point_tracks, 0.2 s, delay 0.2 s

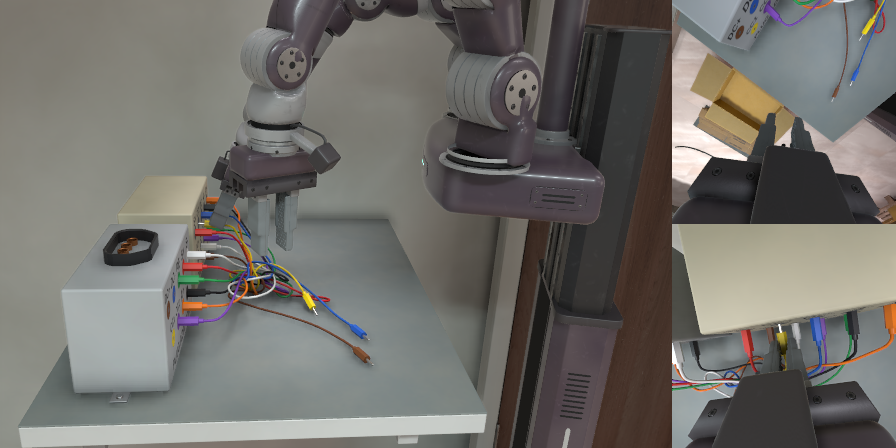R -227 -9 1168, -44 85 29, -9 -36 93, 12. L -81 21 767, -6 92 39, 83 -17 53, 25. Base. Camera 524, 4 -94 -34
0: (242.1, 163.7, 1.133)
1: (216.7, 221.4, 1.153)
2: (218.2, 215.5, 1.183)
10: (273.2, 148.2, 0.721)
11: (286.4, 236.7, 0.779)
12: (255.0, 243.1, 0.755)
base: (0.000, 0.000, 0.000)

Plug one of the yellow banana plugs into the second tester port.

0: (240.2, 163.8, 1.133)
1: (213.2, 219.6, 1.157)
2: (214.2, 215.9, 1.176)
10: (272.4, 148.5, 0.721)
11: (285.8, 237.0, 0.779)
12: (254.4, 243.5, 0.755)
